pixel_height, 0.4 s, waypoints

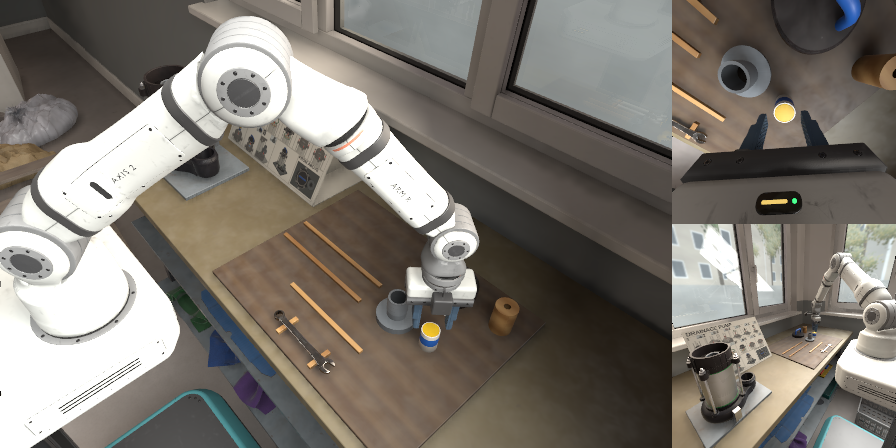R 170 720 514, 1 100 0, 100 -1 -6, 47. Base. Camera 809, 0 68 73, 100 1 0

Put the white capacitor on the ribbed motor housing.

R429331052 B500500500
